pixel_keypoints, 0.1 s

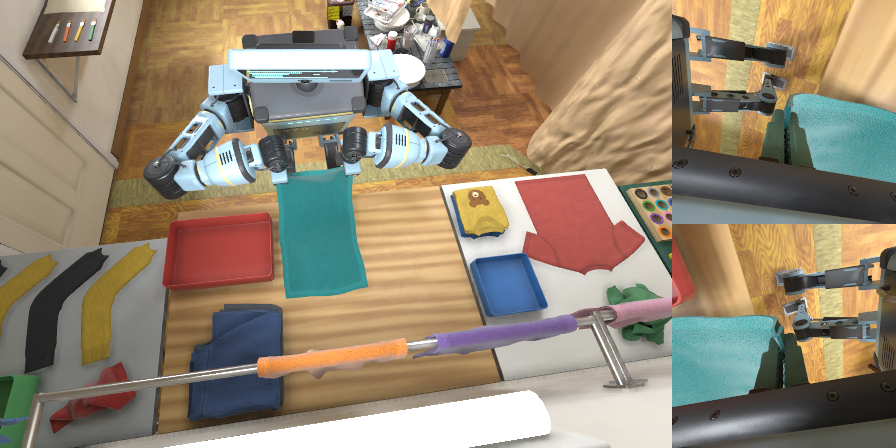R -185 -164 1086, -6 17 98, -15 -98 16, 5. L 38 -195 1106, -7 16 98, 16 98 -15, 3. Base. Camera 1835, 2 -43 -90

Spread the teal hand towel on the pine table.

R439409500444430501443424499 L512396501508417502508412500 B500500500
